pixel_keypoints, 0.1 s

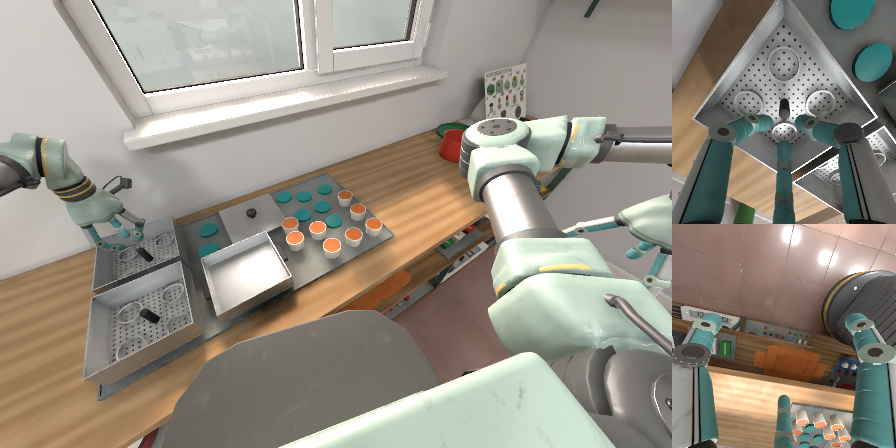R 511 75 425, 0 69 73, -96 20 -20, 142, tips 0 -82 147, 71 41 147, -71 41 147. L -553 37 593, 0 69 73, 95 -22 21, 31, tips 0 23 147, 20 -12 147, -20 -11 146. Base. Camera 1297, 0 -69 -73

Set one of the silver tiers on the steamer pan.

R835491500795543500734573500 L259474511303520508285526511t500500500i501500501m501499501 B500500500
